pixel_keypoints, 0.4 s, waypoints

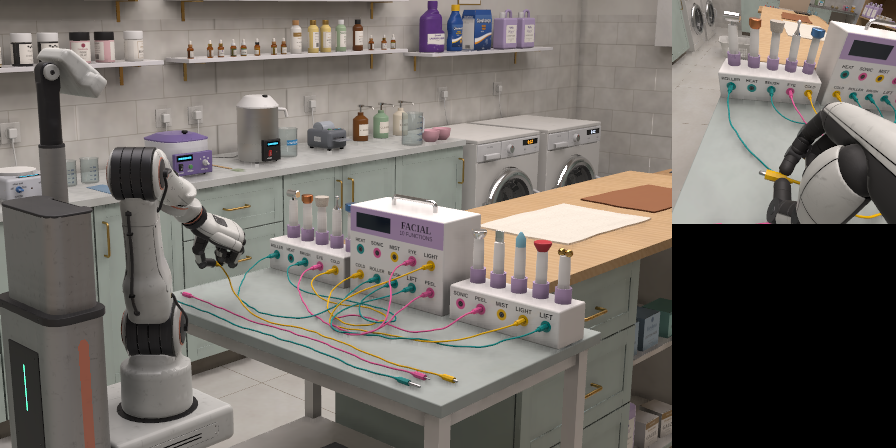R -305 111 2442, -16 80 58, 92 -10 39, 0, tips 25 51 155, 27 78 156, 9 63 90, -14 58 81, -31 59 73. Base. Camera 746, 0 -98 -22

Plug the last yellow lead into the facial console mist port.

R396480483394536486402536483t501509496i501493496m500501500r499503498l500501500 B500500500
